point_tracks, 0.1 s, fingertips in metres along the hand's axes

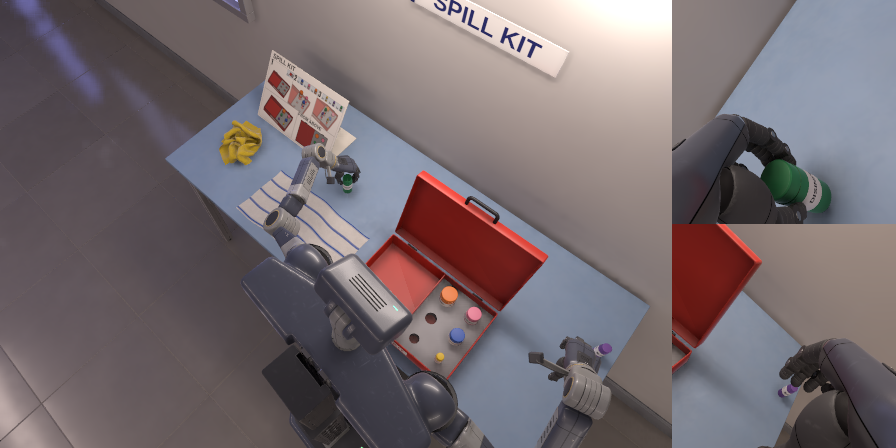R 546 336 1110, 4 46 89, 57 -74 36, 70, tips 15 4 124, 21 89 126, 4 89 125, -12 90 122, -28 92 108. L 45 -170 1778, 4 46 89, -95 28 -10, 30, tips 15 -23 124, 24 -69 125, 6 -67 125, -10 -40 59, -21 -40 54. Base. Camera 2393, -4 -46 -89
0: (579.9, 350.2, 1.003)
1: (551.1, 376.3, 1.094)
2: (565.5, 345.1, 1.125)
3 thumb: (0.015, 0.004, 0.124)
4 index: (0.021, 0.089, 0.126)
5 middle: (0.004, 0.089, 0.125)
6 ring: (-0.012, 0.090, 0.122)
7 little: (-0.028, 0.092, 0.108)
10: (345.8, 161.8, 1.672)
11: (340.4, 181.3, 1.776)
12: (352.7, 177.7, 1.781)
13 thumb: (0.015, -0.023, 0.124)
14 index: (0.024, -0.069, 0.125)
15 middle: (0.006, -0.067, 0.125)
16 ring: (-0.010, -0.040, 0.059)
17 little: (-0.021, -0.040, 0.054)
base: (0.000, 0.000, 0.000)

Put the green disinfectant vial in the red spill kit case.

0: (579.9, 350.2, 1.003)
1: (551.1, 376.2, 1.094)
2: (565.4, 345.0, 1.125)
3 thumb: (0.015, 0.005, 0.124)
7 little: (-0.028, 0.092, 0.109)
10: (346.3, 157.7, 1.641)
11: (342.6, 177.2, 1.746)
12: (351.3, 174.7, 1.749)
13 thumb: (0.017, -0.047, 0.117)
14 index: (0.022, -0.056, 0.121)
15 middle: (0.006, -0.057, 0.121)
16 ring: (-0.010, -0.041, 0.057)
17 little: (-0.021, -0.041, 0.052)
